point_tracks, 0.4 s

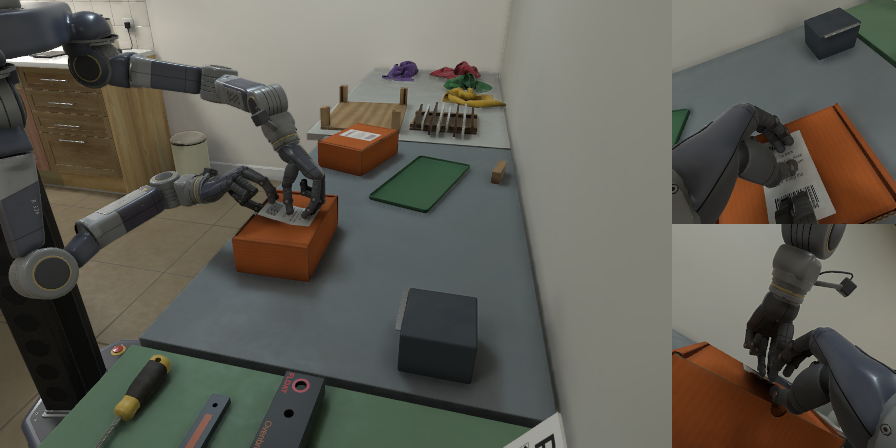R -145 -47 987, 83 55 2, 47 -69 -55, 19, tips 15 27 124, 24 61 125, 6 61 125, -10 41 62, -21 39 57. L -79 -29 969, -20 97 15, -96 -22 15, 17, tips 15 -30 125, 24 -64 125, 6 -61 124, -10 -40 66, -21 -39 59. Base. Camera 539, -1 -88 -48
0: (220.5, 169.9, 0.984)
1: (264.0, 207.2, 0.997)
2: (271.0, 194.3, 0.976)
3: (0.015, 0.027, 0.124)
4: (0.024, 0.061, 0.125)
5: (0.006, 0.061, 0.125)
6: (-0.010, 0.041, 0.062)
7: (-0.021, 0.039, 0.057)
10: (308.4, 152.7, 0.951)
11: (289.2, 207.3, 0.972)
12: (305.9, 211.1, 0.966)
13: (0.015, -0.030, 0.125)
14: (0.024, -0.064, 0.125)
15: (0.006, -0.061, 0.124)
16: (-0.010, -0.040, 0.066)
17: (-0.021, -0.039, 0.059)
base: (0.000, 0.000, 0.000)

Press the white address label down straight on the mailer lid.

0: (217.5, 169.7, 0.986)
1: (261.1, 206.8, 0.999)
2: (267.8, 194.4, 0.978)
3: (0.016, 0.029, 0.125)
4: (0.024, 0.062, 0.125)
6: (-0.010, 0.041, 0.065)
7: (-0.021, 0.039, 0.059)
10: (308.7, 156.8, 0.956)
11: (287.2, 210.4, 0.978)
12: (307.2, 215.3, 0.971)
14: (0.024, -0.063, 0.125)
15: (0.006, -0.077, 0.130)
